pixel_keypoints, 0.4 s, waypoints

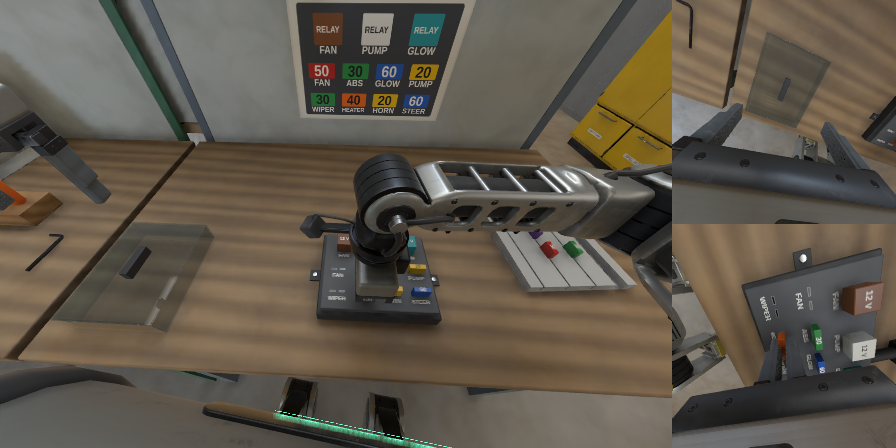R 50 106 378, 0 65 76, 5 -76 65, 8. L -370 -36 287, 0 65 76, 99 -8 7, 110. Base. Head 9 50. Camera 419, 0 -65 -76

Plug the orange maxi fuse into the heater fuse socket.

R537540534528605533527589519 L109304501 B500500500 E500500
